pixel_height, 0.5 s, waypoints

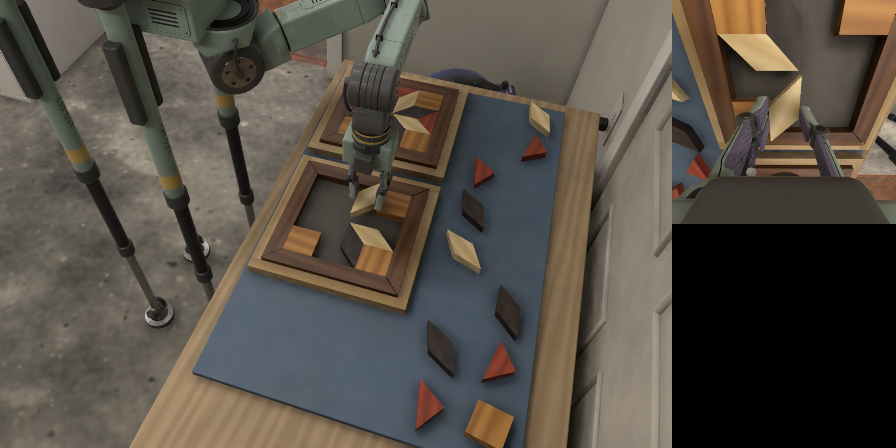R 56 802 691, 0 100 1, -95 0 31, 38. Base. Camera 878, 0 79 61, 100 0 0

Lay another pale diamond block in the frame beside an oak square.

R366193070500500500496 B500500500
